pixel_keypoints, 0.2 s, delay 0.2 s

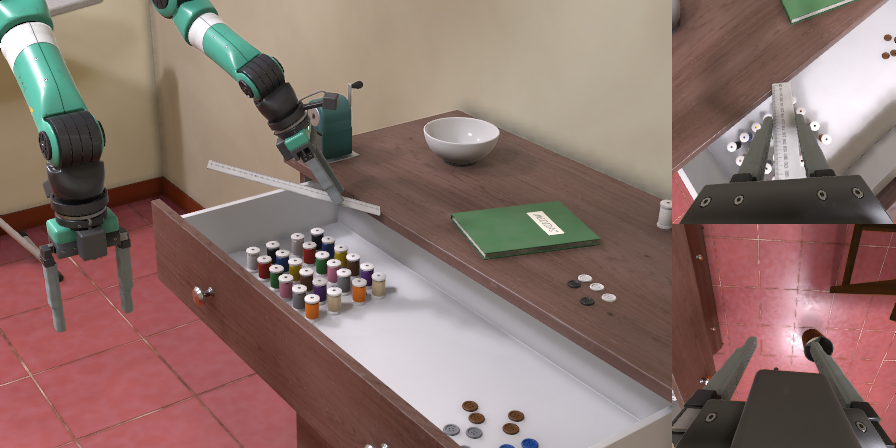R -319 116 1302, 0 89 45, -85 23 -47, 80. L 1 -55 1731, 51 77 37, -2 45 -89, 33. Base. Camera 758, 0 -90 -44

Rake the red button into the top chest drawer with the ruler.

L467365500502455502503439498 B500500500
